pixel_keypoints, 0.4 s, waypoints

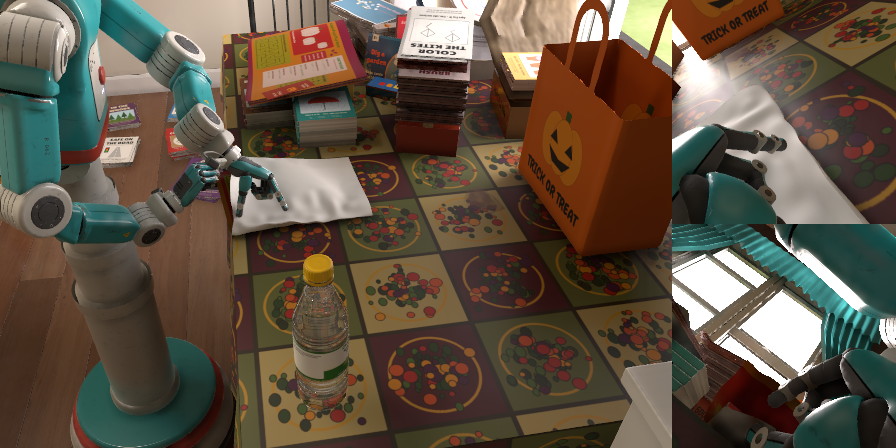R -208 -90 1115, 79 -15 59, 24 -82 -53, 7, tips 10 19 82, 10 43 83, 4 29 49, -6 27 43, -14 26 39. L -121 -24 1010, 12 97 20, -97 16 -16, 43, tips 9 7 81, 14 -68 82, 4 -23 48, -6 -23 42, -13 -23 39. Camera 1432, -1 -78 -63

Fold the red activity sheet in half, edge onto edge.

R322438502384434500386420503t500508500i502490499m500500500r500499501l500500500 L415367500406481500447472500t500502500i500499500m500500501r500501501l501500500
